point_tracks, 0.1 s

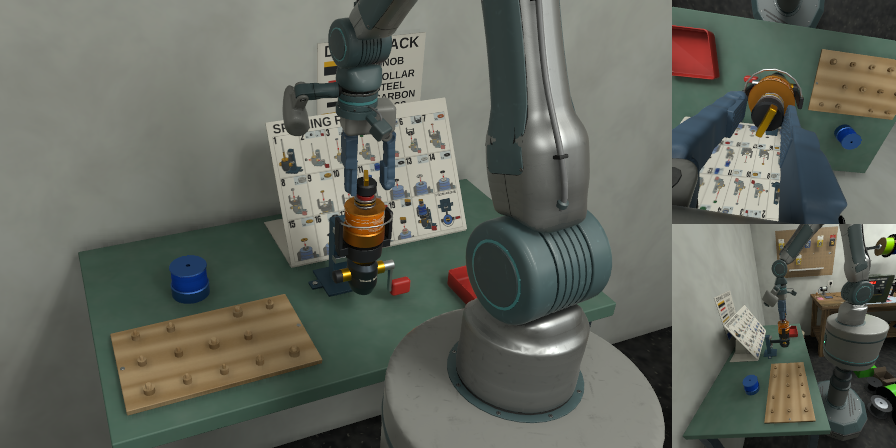R 32 -65 1188, -2 85 52, -98 10 -20, 46. Base. Camera 836, 2 -85 -52
0: (356.1, 118.9, 1.125)
1: (372.6, 182.9, 1.195)
2: (334.9, 186.4, 1.182)
base: (0.000, 0.000, 0.000)

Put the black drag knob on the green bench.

0: (356.0, 118.9, 1.126)
1: (367.2, 183.3, 1.194)
2: (340.4, 185.8, 1.185)
